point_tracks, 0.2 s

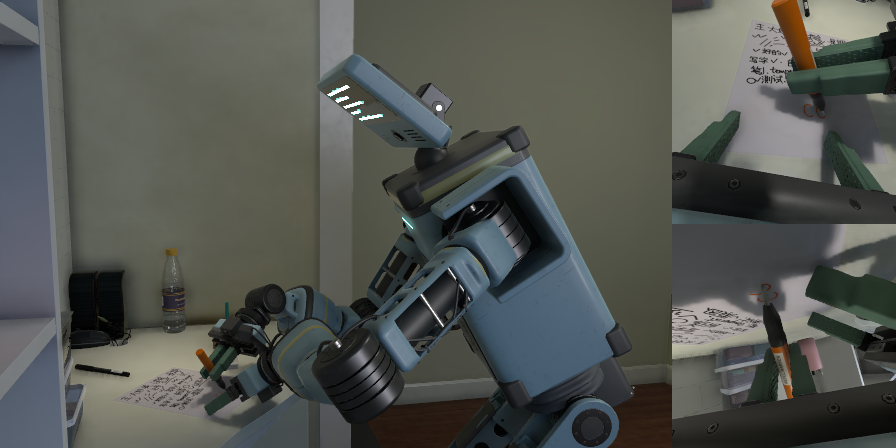R -250 296 1201, -45 59 -67, 85 6 -52, 14. L -210 341 1180, -71 55 44, 46 -11 88, 96. Base. Camera 506, 0 -99 -13
0: (242.8, 328.6, 1.281)
1: (203.5, 369.8, 1.210)
2: (216.2, 373.0, 1.192)
10: (268.3, 369.4, 1.127)
11: (245.6, 386.3, 1.231)
12: (209.0, 408.0, 1.129)
base: (0.000, 0.000, 0.000)

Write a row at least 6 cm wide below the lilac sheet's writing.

0: (238.6, 329.1, 1.285)
1: (201.5, 370.8, 1.210)
2: (209.1, 372.7, 1.199)
10: (268.2, 372.0, 1.128)
11: (246.1, 389.6, 1.231)
12: (209.6, 411.7, 1.129)
